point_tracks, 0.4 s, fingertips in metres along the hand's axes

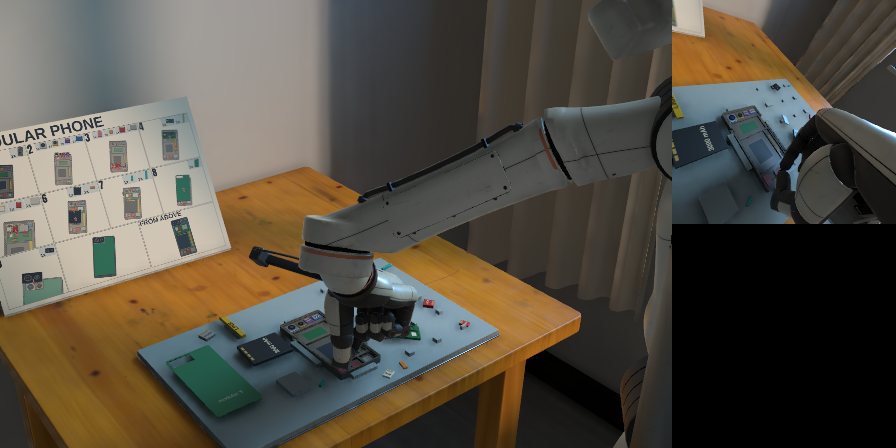R 24 195 1216, -5 89 46, 42 -40 82, 0, tips 24 53 154, 26 79 157, 9 62 96, -14 59 85, -31 58 77. Camera 1511, 0 -89 -45
0: (357.0, 286.3, 1.161)
1: (348.8, 359.5, 1.208)
2: (354.3, 352.3, 1.224)
3 thumb: (0.024, 0.053, 0.154)
4 index: (0.026, 0.079, 0.157)
5 middle: (0.009, 0.062, 0.096)
6 ring: (-0.014, 0.059, 0.085)
7 little: (-0.031, 0.058, 0.077)

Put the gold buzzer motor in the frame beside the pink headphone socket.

0: (335.0, 289.9, 1.172)
1: (345.9, 364.0, 1.214)
2: (351.4, 356.2, 1.230)
3 thumb: (0.025, 0.058, 0.152)
4 index: (0.027, 0.075, 0.155)
5 middle: (0.009, 0.063, 0.092)
6 ring: (-0.014, 0.060, 0.082)
7 little: (-0.031, 0.059, 0.074)
